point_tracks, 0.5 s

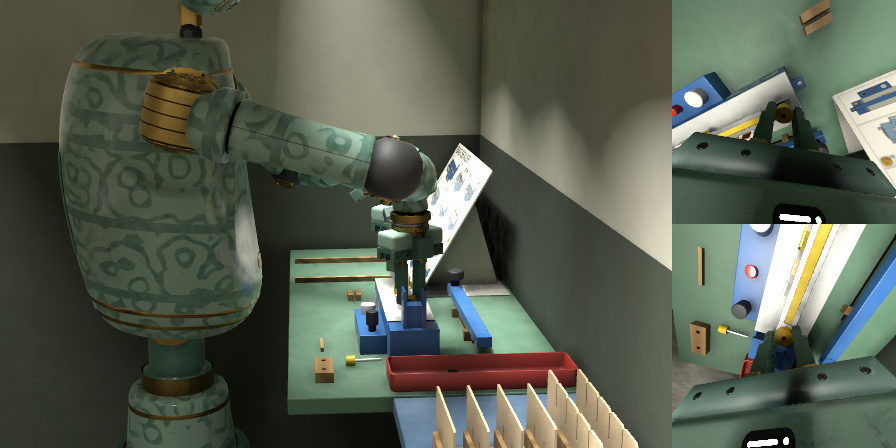R 130 127 1795, 1 98 21, 82 -13 56, 23. L 120 78 2028, 1 98 22, 60 -18 78, 24. Base. Camera 1425, -1 -98 -21
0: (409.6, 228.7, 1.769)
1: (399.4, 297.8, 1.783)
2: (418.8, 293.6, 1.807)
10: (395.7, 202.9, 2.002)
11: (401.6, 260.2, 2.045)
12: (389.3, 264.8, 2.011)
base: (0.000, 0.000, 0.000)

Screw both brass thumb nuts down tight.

0: (409.6, 229.0, 1.769)
1: (392.6, 295.9, 1.796)
2: (426.0, 295.9, 1.793)
10: (395.9, 203.2, 2.002)
11: (409.9, 261.5, 2.036)
12: (381.8, 263.9, 2.021)
